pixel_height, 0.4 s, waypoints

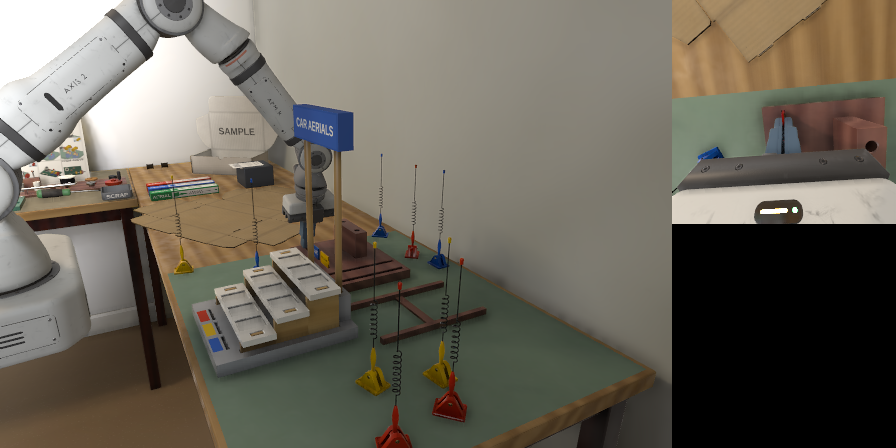R -73 393 1016, -11 97 22, 90 0 43, 1. Base. Camera 431, 0 33 95, 100 1 0

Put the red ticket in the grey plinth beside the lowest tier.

R301229068500500500499 B500500500
